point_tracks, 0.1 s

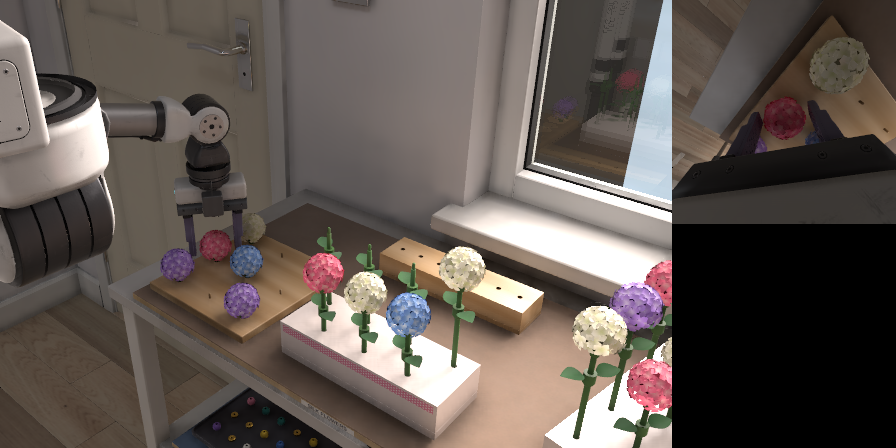R -203 35 1183, -1 88 48, 97 -11 21, 64. Base. Camera 1408, 0 -88 -48
0: (208.6, 179.4, 1.125)
1: (189.0, 246.8, 1.175)
2: (239.4, 241.1, 1.192)
base: (0.000, 0.000, 0.000)

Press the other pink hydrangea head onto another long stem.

0: (208.7, 179.4, 1.125)
1: (195.2, 246.2, 1.176)
2: (233.6, 241.8, 1.190)
